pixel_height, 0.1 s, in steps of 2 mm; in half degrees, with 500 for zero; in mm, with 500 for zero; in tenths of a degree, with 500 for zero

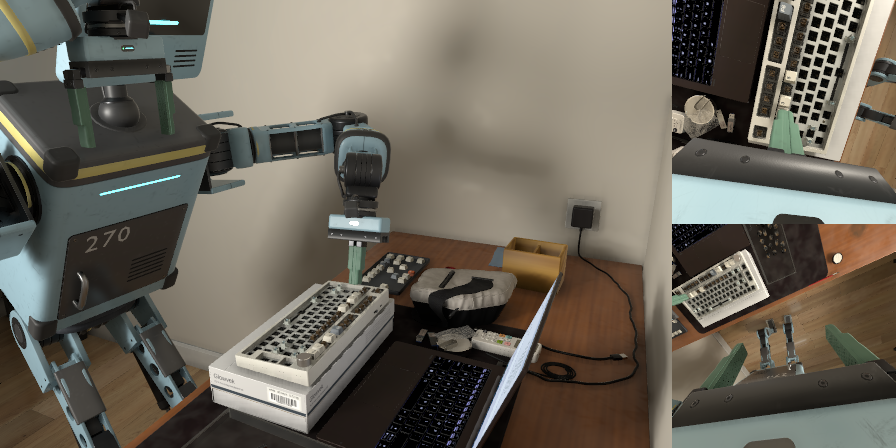R -282 103 737, 1 100 0, -61 0 -79, 110. L 27 429 971, -9 95 -29, -89 5 45, 0. Base. Camera 1319, -1 31 95, 100 2 0

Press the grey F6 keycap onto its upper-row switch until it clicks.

R129131608 L359264450502484501517 B500500500
